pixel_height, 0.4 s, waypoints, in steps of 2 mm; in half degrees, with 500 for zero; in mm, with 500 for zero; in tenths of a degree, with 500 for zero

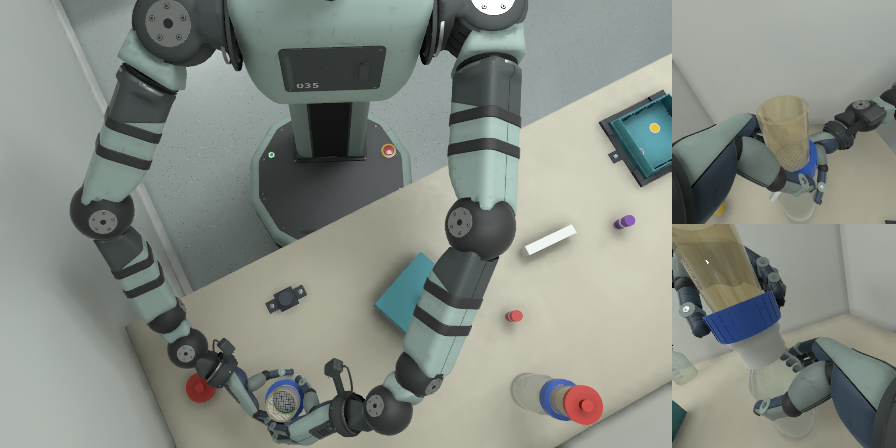R -79 1045 -93, 94 35 8, 8 1 -100, 63, tips 13 2 104, 18 77 106, 3 78 105, -11 78 103. L -77 950 -94, -51 76 39, 62 1 79, 64, tips 13 -1 105, 18 -77 105, 3 -78 105, -11 -74 102. Base. Camera 1906, 1 98 21, 100 -1 0

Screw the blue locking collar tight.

R289394431500539500485t501526497i499484499m500492500r500495500 L284399478500462501512t500507500i500494500m500494500r500490500 B500500500
